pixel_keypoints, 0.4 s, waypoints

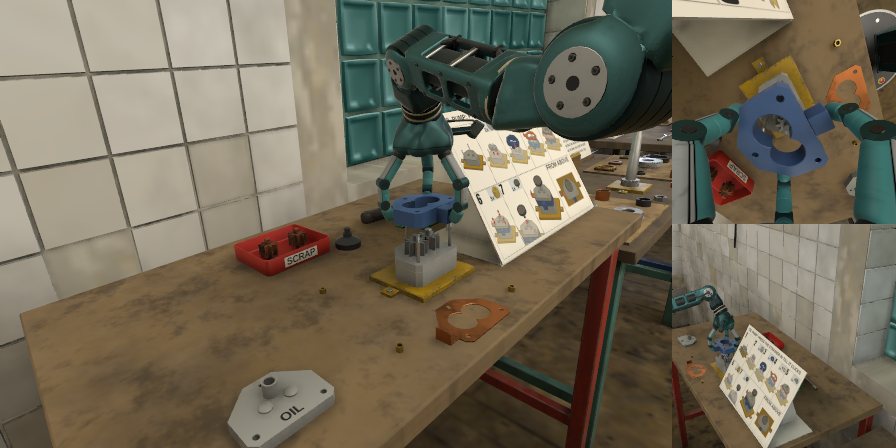R 146 -28 685, 8 94 34, -31 34 -89, 100, tips 0 -58 153, 52 30 152, -50 29 153. Base. Camera 346, -8 -94 -34

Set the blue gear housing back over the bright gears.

R585368499590461491582491510t500534494i454474486m545478486 B500500500
